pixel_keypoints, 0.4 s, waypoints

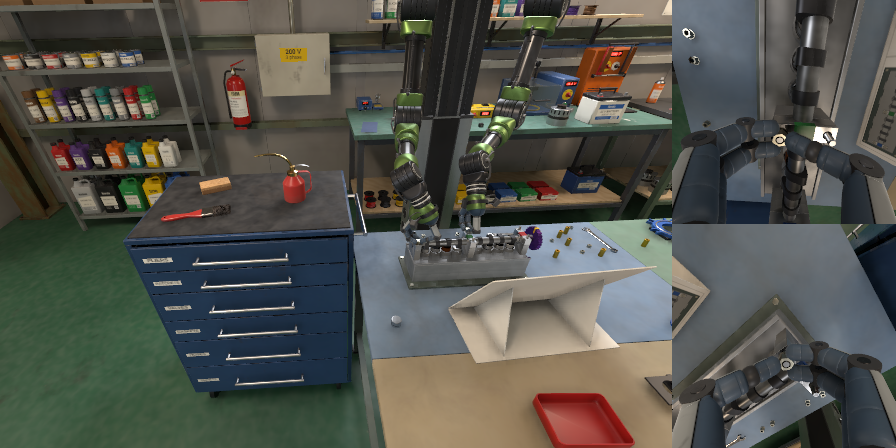R 274 63 1061, 1 83 55, -85 -28 44, 5, tips 0 -12 129, 12 10 131, -12 10 131. L 455 28 1108, 2 82 57, 3 57 -82, 4, tips 0 9 129, 12 -13 131, -12 -10 131. Base. Camera 802, -2 -83 -56

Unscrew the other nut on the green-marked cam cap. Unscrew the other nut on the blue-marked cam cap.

R586480502584524509580526495t500508495i500492495m500492495 L638465501633511507629509494t500492495i500509496m500507496 B500500500
